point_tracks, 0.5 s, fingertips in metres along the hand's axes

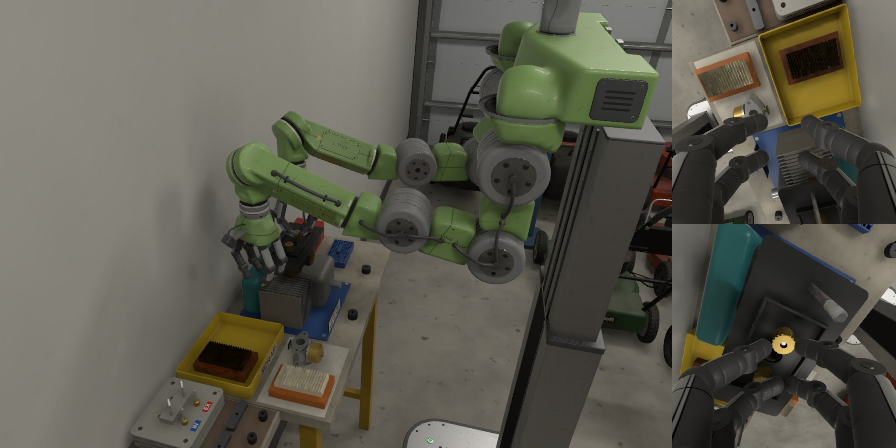R -98 17 1306, 2 93 37, 98 -9 16, 19, tips 18 -18 146, 18 17 146, -18 8 143, -18 -8 143. L -162 105 1111, -1 86 51, -82 -30 49, 28, tips 18 22 147, 18 -22 146, -18 -22 146, -18 21 147. Base. Camera 1771, 0 -86 -51
0: (293.6, 184.2, 1.261)
1: (288.5, 230.4, 1.303)
2: (303.9, 229.0, 1.309)
3 thumb: (0.018, -0.018, 0.146)
4 index: (0.018, 0.017, 0.146)
5 middle: (-0.018, 0.008, 0.143)
6 ring: (-0.018, -0.008, 0.143)
10: (255.2, 224.1, 1.049)
11: (251.1, 268.3, 1.122)
12: (267.7, 276.0, 1.099)
13 thumb: (0.018, 0.022, 0.147)
14 index: (0.018, -0.022, 0.146)
15 middle: (-0.018, -0.022, 0.146)
16 ring: (-0.018, 0.021, 0.147)
base: (0.000, 0.000, 0.000)

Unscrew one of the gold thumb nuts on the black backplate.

0: (295.0, 185.7, 1.261)
1: (286.8, 226.0, 1.327)
2: (293.3, 232.5, 1.300)
3 thumb: (0.018, -0.014, 0.146)
4 index: (0.018, 0.015, 0.146)
5 middle: (-0.018, 0.013, 0.147)
6 ring: (-0.018, -0.013, 0.147)
10: (255.1, 223.9, 1.049)
11: (250.9, 268.1, 1.123)
12: (267.7, 275.9, 1.099)
14 index: (0.018, -0.022, 0.147)
15 middle: (-0.018, -0.022, 0.147)
16 ring: (-0.018, 0.022, 0.147)
